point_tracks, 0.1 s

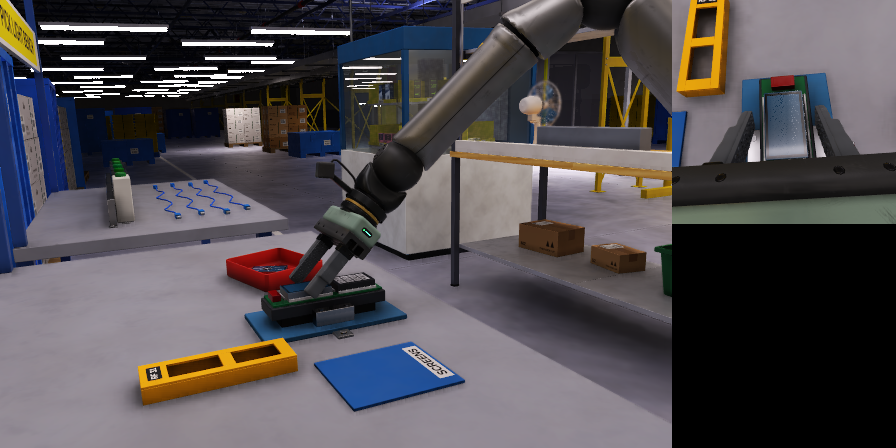R -44 85 814, -62 78 -12, -39 -17 91, 60. Camera 1161, -4 -98 -20
0: (355.2, 217.8, 0.828)
1: (314.9, 288.2, 0.777)
2: (296.5, 273.7, 0.850)

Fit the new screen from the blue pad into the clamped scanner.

0: (355.1, 218.2, 0.828)
1: (316.7, 290.2, 0.770)
2: (294.7, 272.5, 0.857)
